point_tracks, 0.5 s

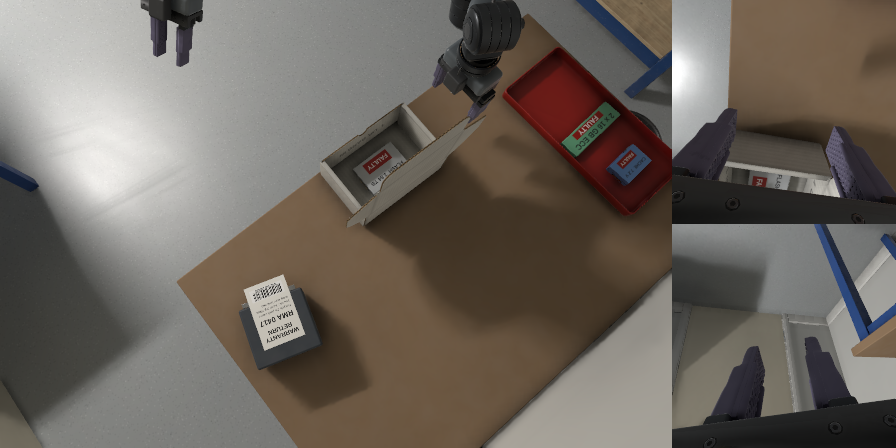R -312 -324 905, -25 70 67, 90 42 -10, 40. L 230 -242 911, -1 24 97, 62 77 -18, 85. Base. Camera 939, 0 -24 -97
0: (171.6, -13.1, 0.825)
1: (156.6, 46.4, 0.908)
2: (184.0, 58.3, 0.902)
10: (473.6, 60.6, 0.795)
11: (473.6, 116.2, 0.902)
12: (437.4, 76.9, 0.921)
base: (0.000, 0.000, 0.000)

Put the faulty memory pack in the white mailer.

0: (171.6, -13.0, 0.825)
1: (156.5, 46.4, 0.907)
2: (183.9, 58.4, 0.901)
10: (536.8, 45.4, 0.807)
11: (530.3, 101.6, 0.914)
12: (492.7, 63.8, 0.934)
